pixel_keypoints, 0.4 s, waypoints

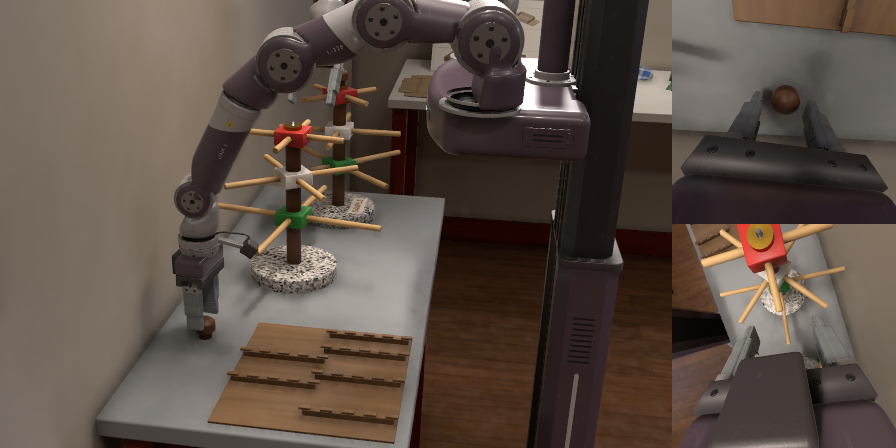R -50 -255 1763, -17 98 -12, -94 -13 30, 72. L -233 158 1518, -1 93 37, -27 36 -89, 54. Base. Camera 763, 1 -93 -38

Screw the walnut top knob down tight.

R485228500 L365558505359664505376636505 B500500500
